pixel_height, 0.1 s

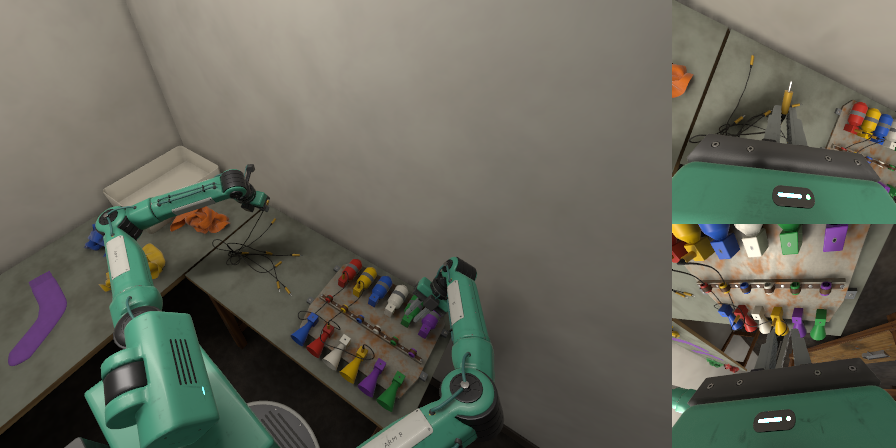R 255 950 452, -49 85 -20, 78 32 -54, 22. L -254 877 835, 26 90 36, 92 -11 -38, 10. Base. Camera 1145, 1 76 66, 100 -1 0

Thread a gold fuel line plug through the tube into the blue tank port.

R412314195500500500500 L258193337512496489490 B500500500
